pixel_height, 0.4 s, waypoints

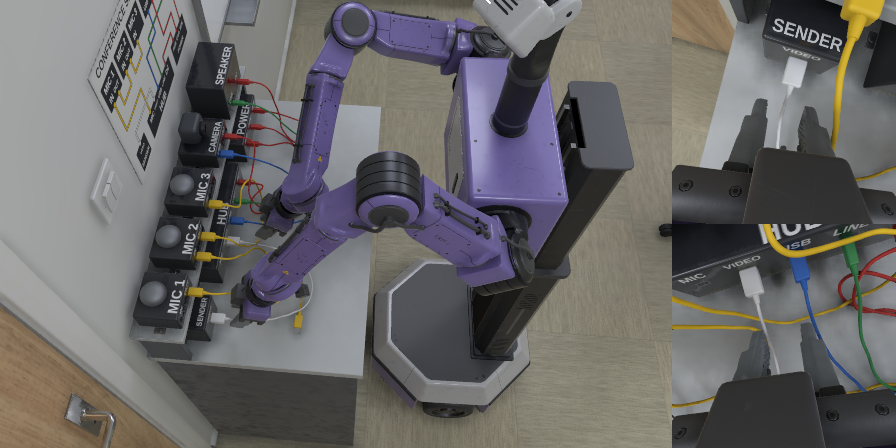R -175 1183 687, -49 87 9, 19 0 98, 32. L -218 1187 478, -48 88 -1, -2 0 100, 32. Base. Camera 1271, -1 86 51, 100 1 0

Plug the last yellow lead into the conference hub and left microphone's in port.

R287180086500558500493 L258309089499442500493 B500500500
